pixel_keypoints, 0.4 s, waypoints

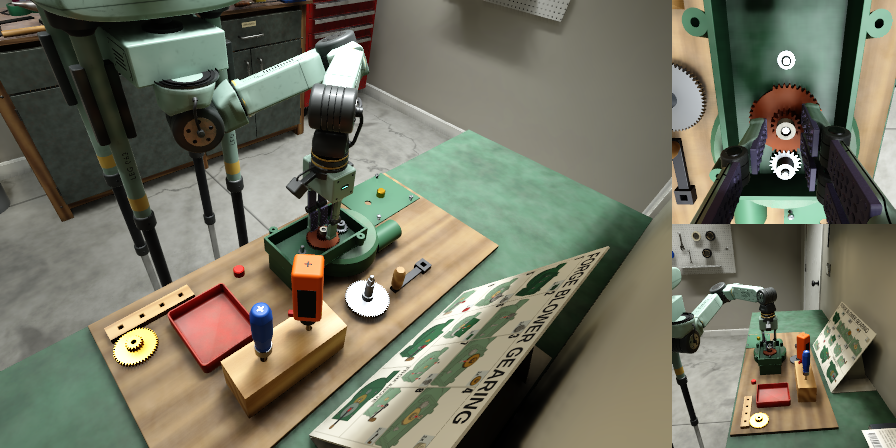R -23 3 748, -8 73 67, -67 -54 51, 28. Camera 623, 8 -73 -68

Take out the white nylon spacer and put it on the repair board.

R491427501491505510484496491
